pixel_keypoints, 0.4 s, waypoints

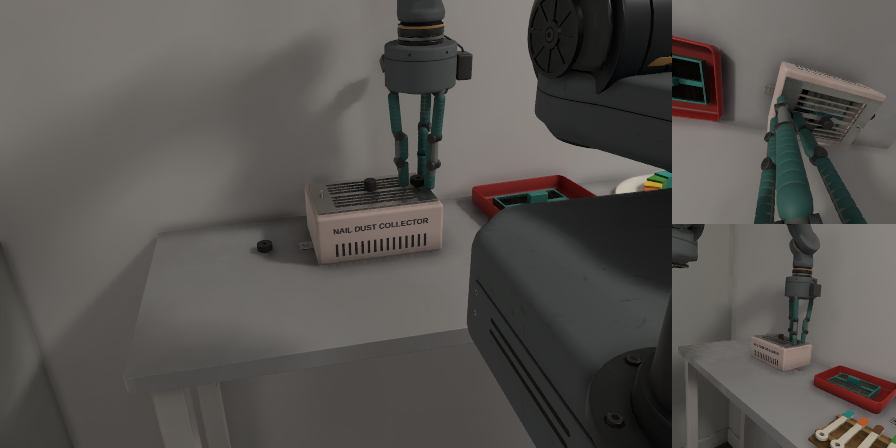R 127 -74 858, 5 89 45, -38 43 -82, 31. Camera 417, -5 -90 -44

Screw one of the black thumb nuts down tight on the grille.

R582312500571419499591434501
